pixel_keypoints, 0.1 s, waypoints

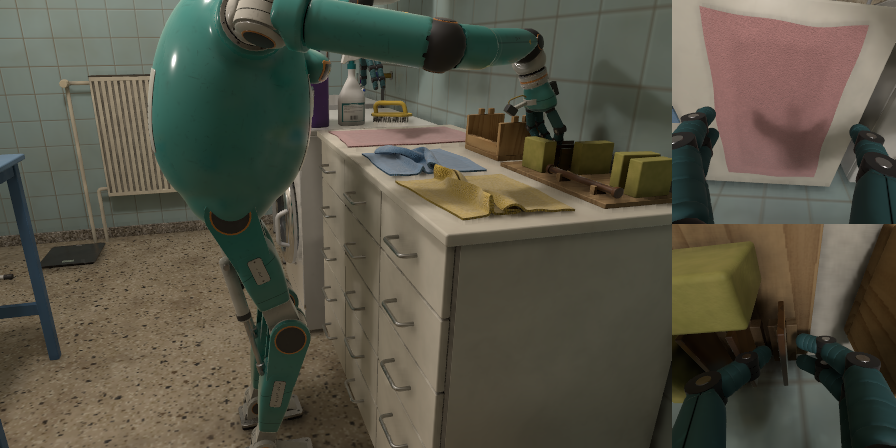R 505 -192 1163, 40 83 38, -21 -32 92, 24, tips 0 -21 146, 12 20 147, -12 20 147. L 108 -437 1527, 15 92 37, -26 -32 91, 126, tips 0 75 145, 12 -74 147, -12 -74 147. Base. Camera 1133, -1 -94 -34

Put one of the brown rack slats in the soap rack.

R701306500717378504709376496t500505500i500494500m500494500 L529227500527286500542290500 B500500500
